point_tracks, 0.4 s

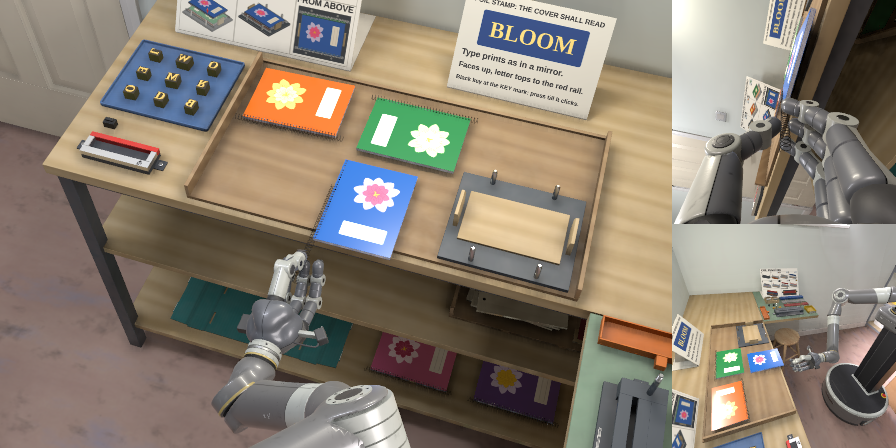R -64 76 1534, 31 -77 56, 21 63 75, 8, tips 0 -16 175, 30 5 176, 0 16 179, -30 6 176. Base. Camera 1303, -1 -59 -81
0: (276.4, 320.4, 1.467)
1: (297.7, 260.6, 1.523)
2: (301.4, 269.7, 1.544)
3: (0.000, -0.016, 0.175)
4: (0.030, 0.005, 0.176)
5: (0.000, 0.016, 0.179)
6: (-0.030, 0.006, 0.176)
base: (0.000, 0.000, 0.000)

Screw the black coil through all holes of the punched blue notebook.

0: (276.2, 320.8, 1.466)
1: (297.4, 261.2, 1.524)
2: (301.2, 270.0, 1.543)
3: (0.000, -0.017, 0.175)
4: (0.030, 0.006, 0.176)
5: (0.000, 0.017, 0.179)
6: (-0.030, 0.007, 0.176)
